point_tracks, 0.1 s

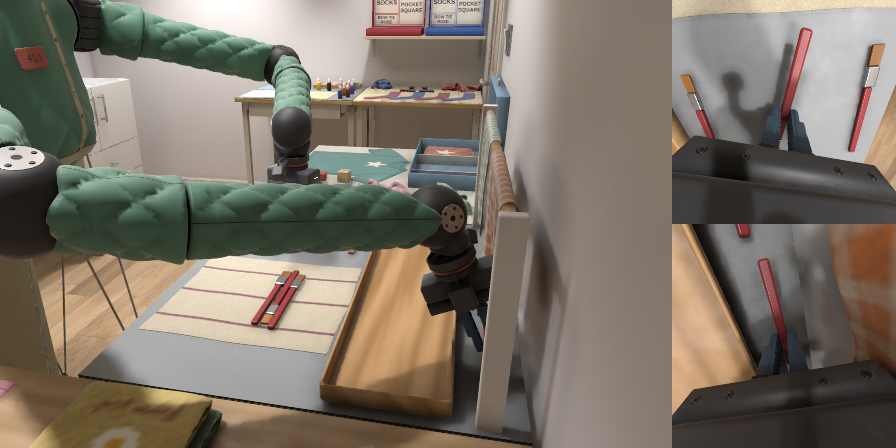R 222 172 798, 41 88 26, 89 -31 -34, 12. L -91 -9 1204, 1 93 37, -87 -18 46, 11. Base. Camera 494, -1 -93 -38
0: (456.2, 269.9, 0.768)
1: (474.3, 341.5, 0.804)
2: (495.2, 336.4, 0.793)
10: (292.3, 167.3, 1.159)
11: (288.4, 218.0, 1.211)
12: (300.1, 220.4, 1.197)
base: (0.000, 0.000, 0.000)

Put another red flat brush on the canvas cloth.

0: (446.8, 268.8, 0.769)
1: (473.8, 338.6, 0.801)
2: (492.4, 332.3, 0.791)
10: (290.6, 172.0, 1.125)
11: (287.0, 224.2, 1.176)
12: (298.3, 226.3, 1.164)
